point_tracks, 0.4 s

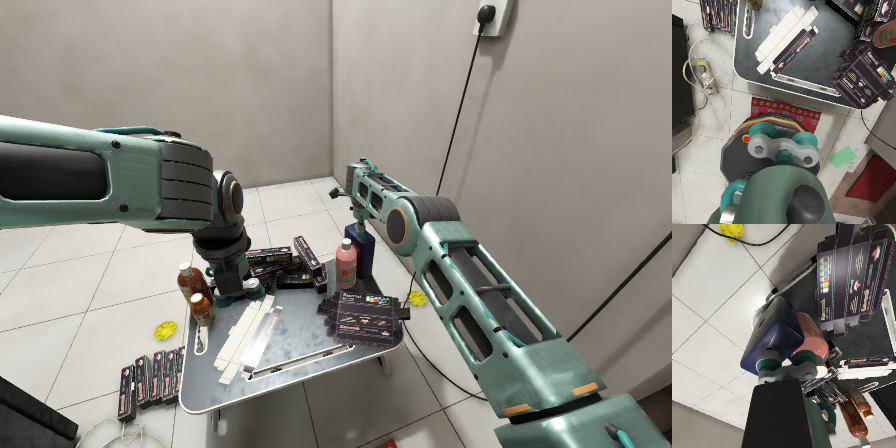R 76 23 849, 0 80 61, -7 60 -79, 0. L -160 121 452, 0 80 60, 95 -18 24, 40. Camera 985, 0 -80 -60
0: (361.5, 197.8, 0.776)
1: (359.2, 228.4, 0.857)
2: (359.2, 232.3, 0.841)
10: (221.1, 240.5, 0.380)
11: (257.6, 290.7, 0.459)
12: (220.3, 299.6, 0.445)

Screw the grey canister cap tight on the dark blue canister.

0: (356.9, 198.5, 0.787)
1: (356.6, 229.8, 0.863)
2: (352.3, 232.4, 0.851)
10: (221.7, 240.3, 0.381)
11: (257.9, 290.5, 0.460)
12: (220.7, 299.4, 0.446)
